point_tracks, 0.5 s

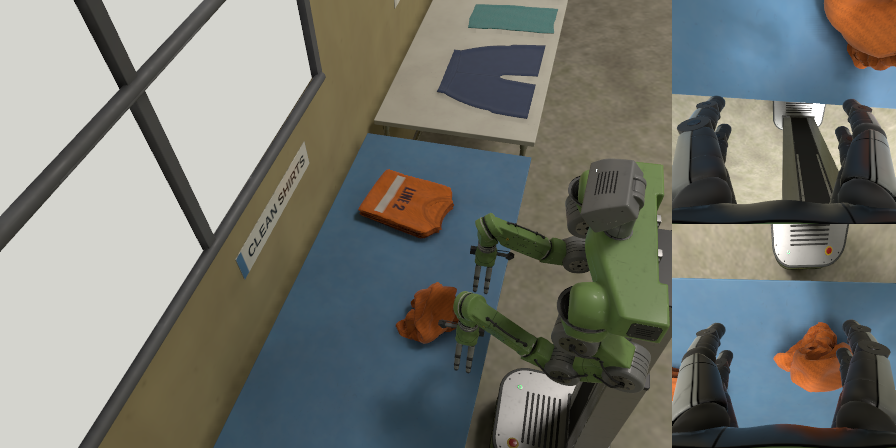R 523 172 1996, 13 64 76, -31 75 -58, 126, tips 18 -74 147, 18 74 147, -18 74 147, -18 -74 147. L 421 398 1823, 13 64 76, 31 -75 58, 126, tips 18 74 147, 18 -74 147, -18 -74 147, -18 74 147. Base. Camera 2710, -13 -64 -76
0: (485.3, 251.1, 1.905)
1: (486.1, 255.3, 2.038)
2: (479.6, 288.5, 1.954)
3: (0.018, -0.074, 0.147)
4: (0.018, 0.074, 0.147)
5: (-0.018, 0.074, 0.147)
6: (-0.018, -0.074, 0.147)
10: (467.1, 328.0, 1.732)
11: (469.3, 326.9, 1.865)
12: (461.4, 366.8, 1.780)
13: (0.018, 0.074, 0.147)
14: (0.018, -0.074, 0.147)
15: (-0.018, -0.074, 0.147)
16: (-0.018, 0.074, 0.147)
base: (0.000, 0.000, 0.000)

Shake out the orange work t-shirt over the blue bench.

0: (486.1, 251.1, 1.904)
1: (486.8, 255.3, 2.037)
2: (480.3, 288.5, 1.952)
10: (459.5, 323.0, 1.750)
11: (457.6, 322.6, 1.885)
12: (458.7, 361.3, 1.797)
13: (0.018, 0.071, 0.148)
14: (0.018, -0.071, 0.148)
15: (-0.018, -0.071, 0.148)
16: (-0.018, 0.070, 0.148)
